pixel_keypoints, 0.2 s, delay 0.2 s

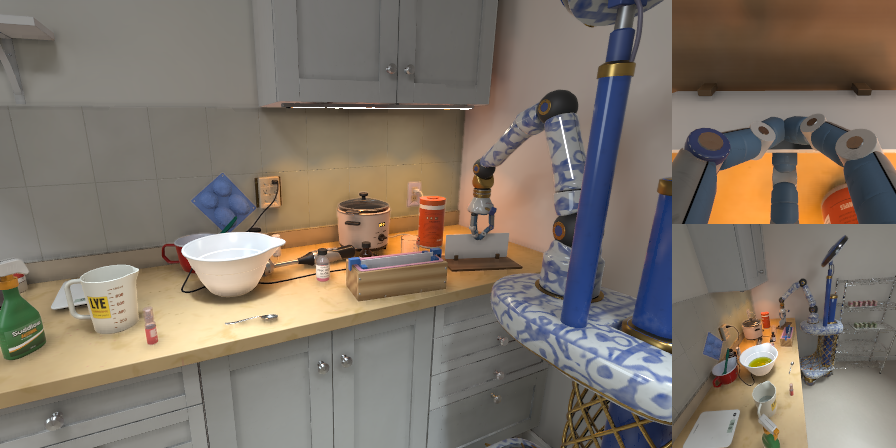R 530 45 1358, 2 97 25, -90 -9 43, 0, tips 0 -6 146, 5 3 145, -8 6 146. Base. Camera 497, -1 -97 -25

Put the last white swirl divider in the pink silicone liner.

R644460495646509492635507499t500519488i476487480m524485482 B500500500
